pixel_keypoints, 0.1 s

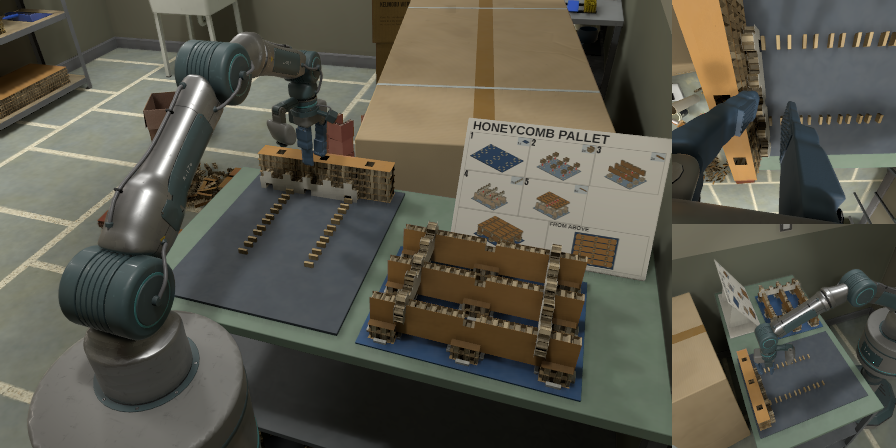R -69 -168 1468, 5 81 58, -62 48 -62, 32. Base. Camera 872, -5 -81 -58

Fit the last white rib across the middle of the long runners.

R466338509477395507462406511 B500500500
